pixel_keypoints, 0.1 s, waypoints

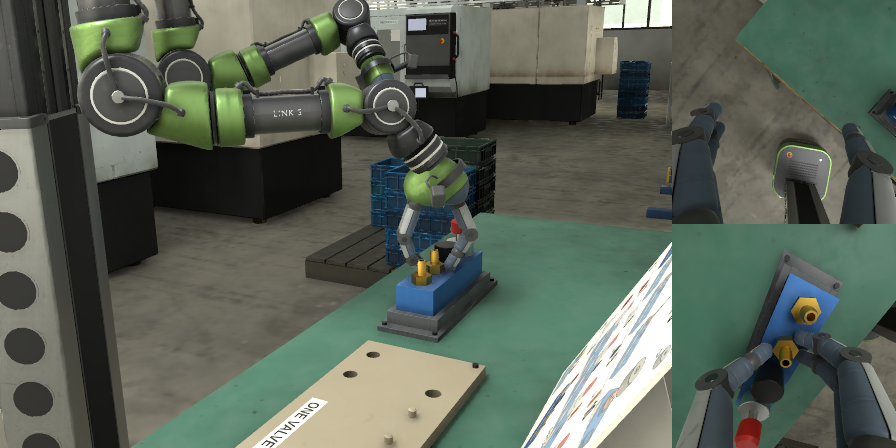R 145 54 993, 3 97 26, -100 3 2, 24, tips 0 -21 145, 12 20 146, -12 19 147. L 127 -184 1343, 40 86 31, 9 30 -95, 126, tips 0 75 145, 12 -74 147, -12 -74 147. Base. Camera 397, -3 -96 -26

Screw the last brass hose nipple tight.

R598434500608553500588554501t500512496i500491497m500491497 L541275501570369500558351500 B500500500
